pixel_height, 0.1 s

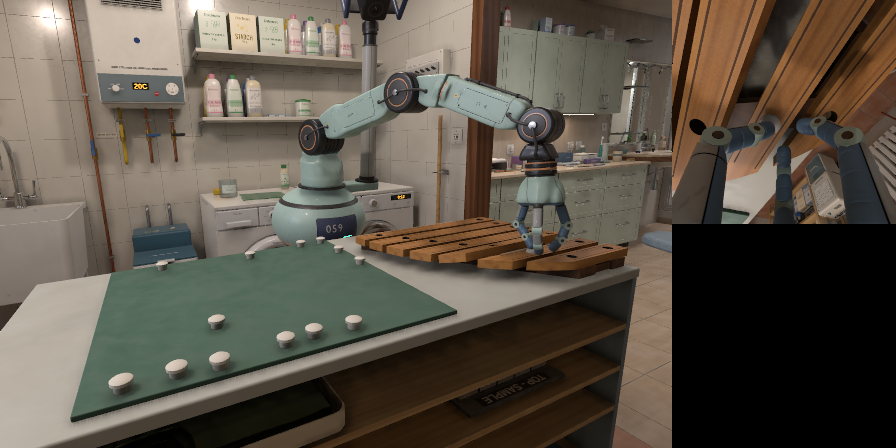R 433 235 796, 4 100 -8, 44 -9 -90, 30, tips 0 -20 143, 22 13 146, -21 12 147. Base. Camera 294, -1 21 98, 100 3 0

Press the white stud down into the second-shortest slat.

R541248053498500500512t500486506i502501500m497502500 B500500500
